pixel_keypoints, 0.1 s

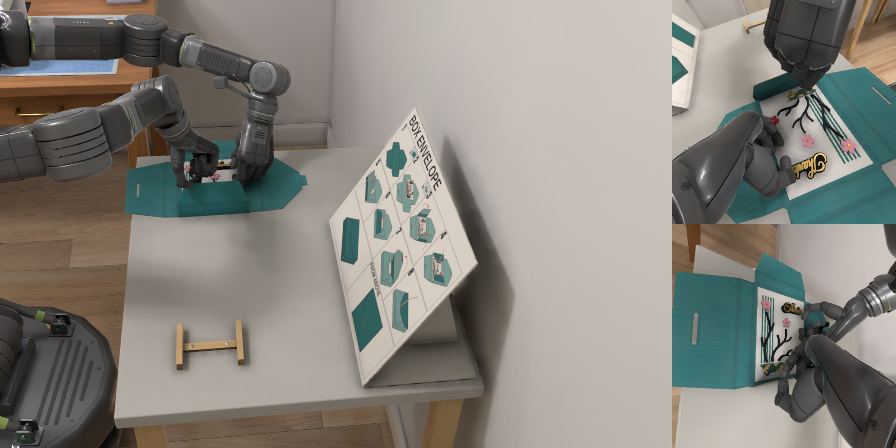R -285 -70 1603, 3 96 27, 48 -25 84, 0, tips 16 33 107, 20 49 106, 7 44 63, -9 41 57, -21 40 52. L -220 -106 1725, -44 59 68, -14 -79 60, 7, tips 17 -31 106, 18 -63 108, 6 -43 74, -10 -40 66, -22 -40 60. Base. Camera 1042, 4 -76 -64

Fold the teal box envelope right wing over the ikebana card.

R354370502355460498361458498t503512491i503487491m500500500r499501499l500500500 L418373501397418503398436501t500500500i498498502m500500500r500500499l500500500 B500500500
